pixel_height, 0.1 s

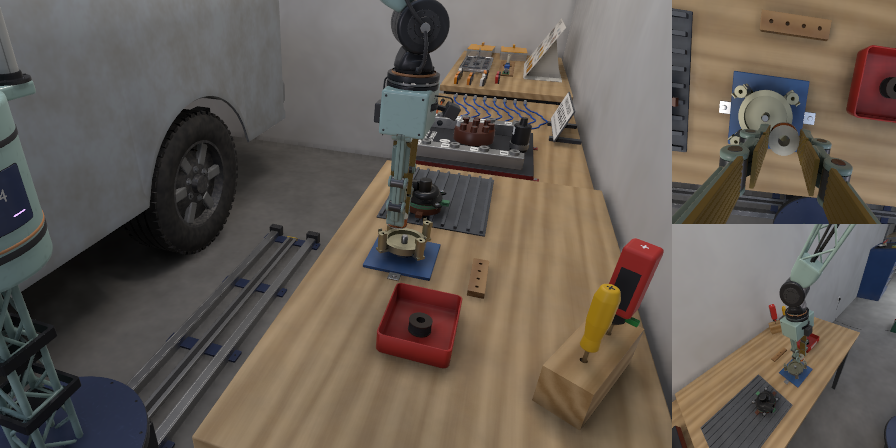R 132 438 850, -2 100 -1, -34 -2 -94, 38. Base. Camera 568, 1 49 87, 100 -2 0

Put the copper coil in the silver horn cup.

R406204127501500498491 B500500500
